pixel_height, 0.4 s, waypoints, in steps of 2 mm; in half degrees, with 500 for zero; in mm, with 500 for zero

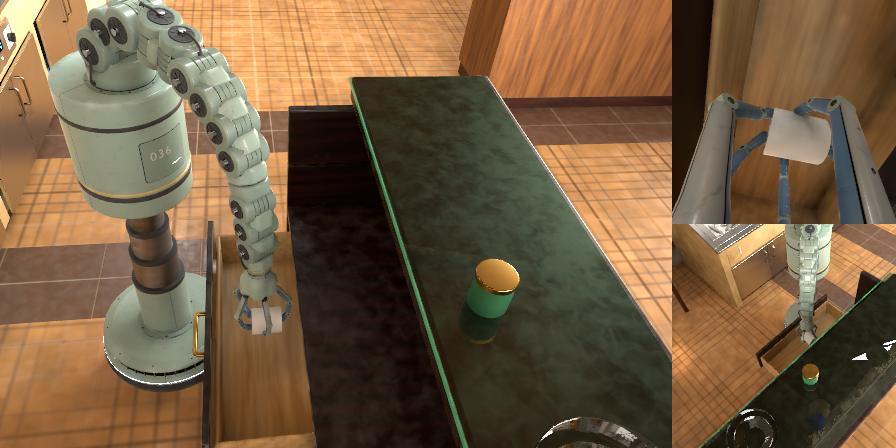R -112 1218 898, 0 100 0, 88 0 -48, 71, tips 0 -32 190, 33 -11 191, 32 44 190, -23 32 191, -29 -9 190. Camera 1885, 5 69 72, 100 -7 0

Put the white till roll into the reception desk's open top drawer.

R259326318500500500485t501525492i442530464m461450478r547453468l543523477
